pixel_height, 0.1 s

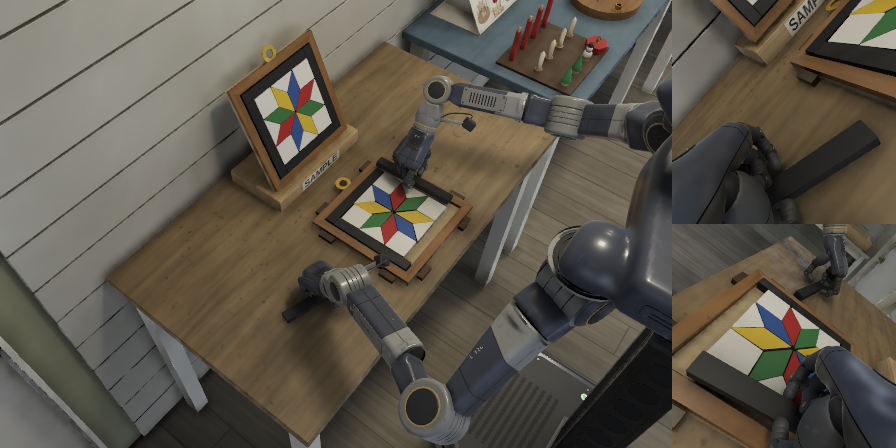R 195 1205 1029, 5 100 -4, -60 -1 -80, 11, tips 16 28 107, 18 64 109, 6 45 65, -10 42 58, -22 41 52. L -30 1236 721, 0 100 0, 57 0 -82, 19, tips 16 -23 107, 17 -71 107, 6 -44 74, -10 -40 66, -21 -39 59. Base. Camera 1243, 0 80 60, 100 0 0

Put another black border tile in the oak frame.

R414180037500500499489t499503498i501493497m500500500r500499500l501500500 L324292007500500500501t500500501i500500500m500500500r500500500l500499500 B500500500
